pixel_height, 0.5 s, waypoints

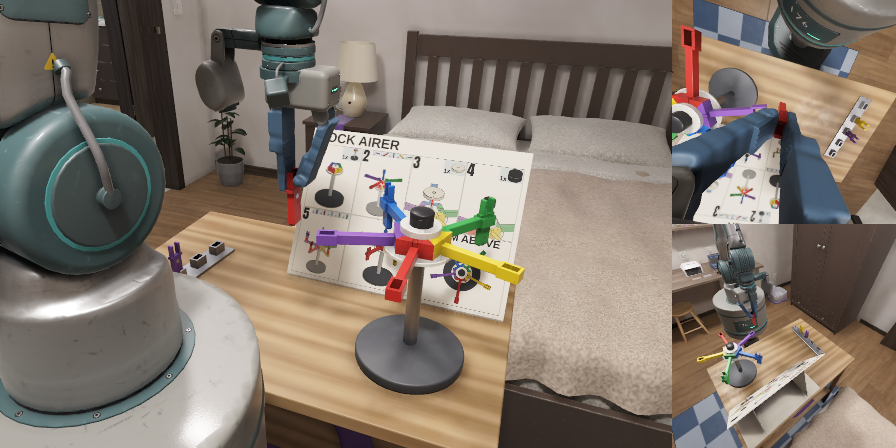R -57 244 624, -1 100 2, -92 -2 39, 9. Camera 543, 1 44 90, 100 -1 0

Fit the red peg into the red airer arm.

R382175346499497499491
